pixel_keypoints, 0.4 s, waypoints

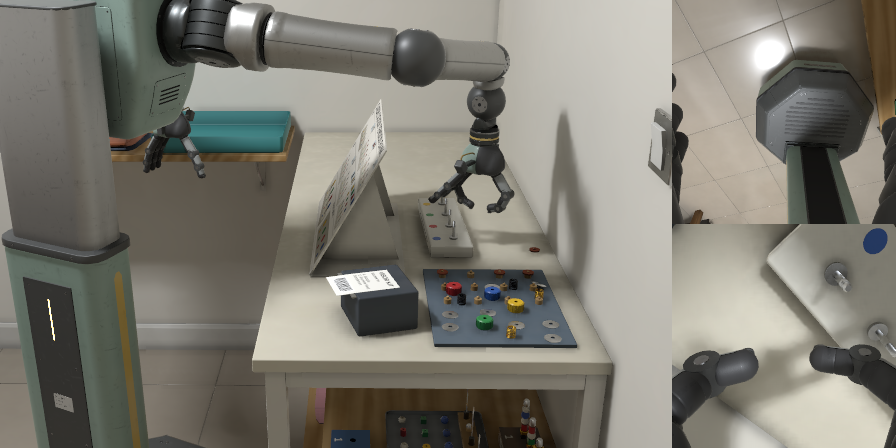R 303 -29 1760, 1 93 37, -80 -21 56, 30, tips 0 -25 129, 23 102 129, 0 23 130, -23 102 129. L -402 -140 2104, 1 93 37, 90 16 -41, 126, tips 0 76 145, 23 -74 147, 0 -74 147, -23 -74 147. Base. Camera 721, -1 -93 -37

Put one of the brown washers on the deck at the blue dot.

R659397500662483497650474503t500500500i500500500m500500500r500500500 L336346500 B500500500
